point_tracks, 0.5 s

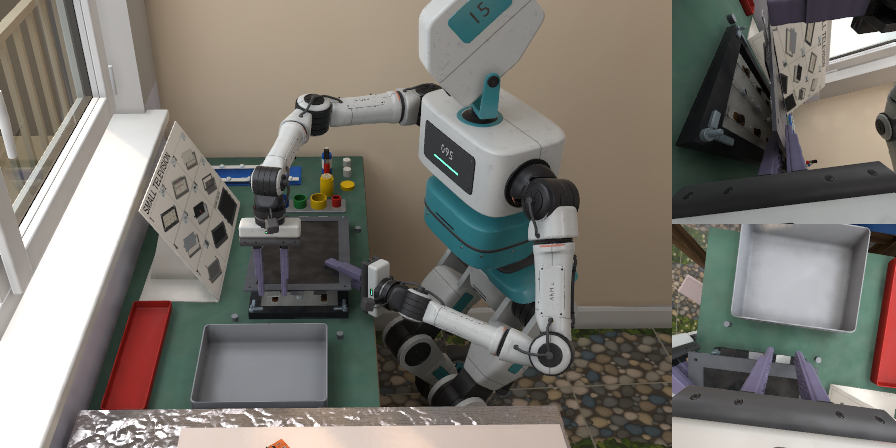R -140 145 1705, 1 91 42, -100 0 0, 39. L -10 101 1832, -71 -30 64, -2 -90 -43, 7. Base. Camera 1949, -1 -82 -58
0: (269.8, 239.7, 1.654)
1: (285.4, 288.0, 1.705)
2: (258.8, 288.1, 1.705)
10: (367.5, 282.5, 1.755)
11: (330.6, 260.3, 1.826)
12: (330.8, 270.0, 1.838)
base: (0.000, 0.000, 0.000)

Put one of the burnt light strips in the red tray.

0: (276.7, 200.5, 1.666)
1: (291.8, 247.7, 1.725)
2: (265.5, 247.7, 1.725)
10: (367.9, 281.1, 1.752)
11: (330.9, 258.7, 1.822)
12: (330.9, 266.0, 1.831)
